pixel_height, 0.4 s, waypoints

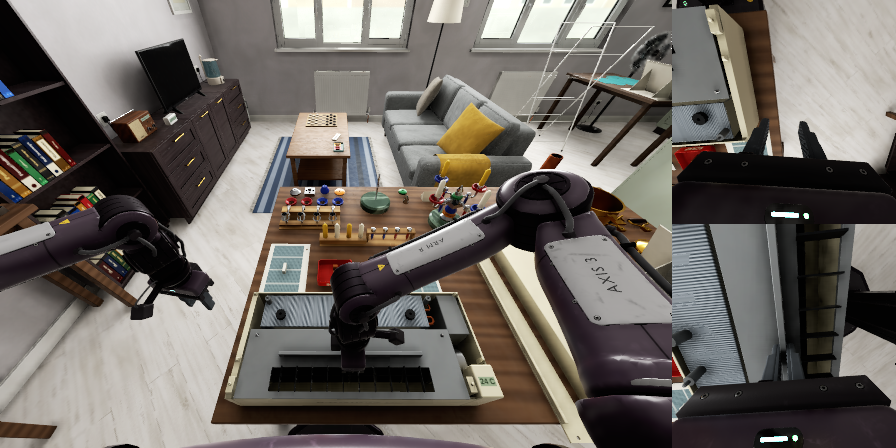R 36 617 163, 1 100 0, 0 0 -100, 7. L -339 541 258, 0 100 0, -99 0 17, 42. Base. Head 0 45. Camera 753, 0 71 70, 100 0 0

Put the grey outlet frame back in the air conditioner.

R349354130500500500493 L199302211 B500500500
